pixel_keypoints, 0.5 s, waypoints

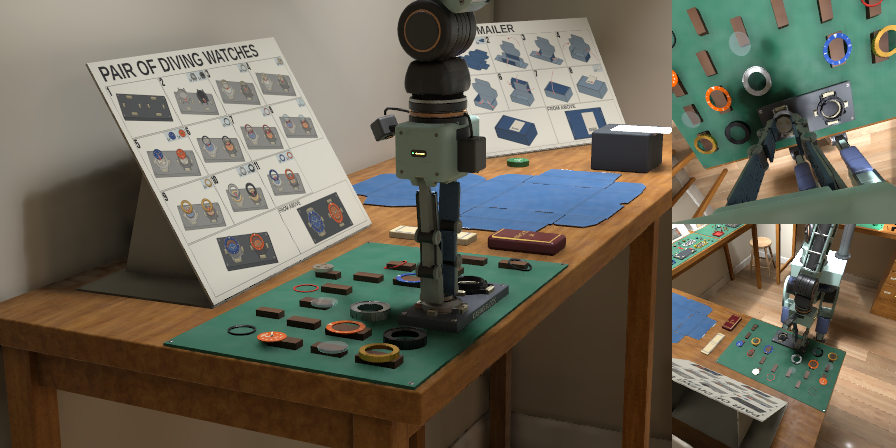R 117 63 1267, 3 97 23, 51 -21 83, 26. Base. Camera 399, -2 -97 -23

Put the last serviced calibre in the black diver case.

R601426500590591495613571505
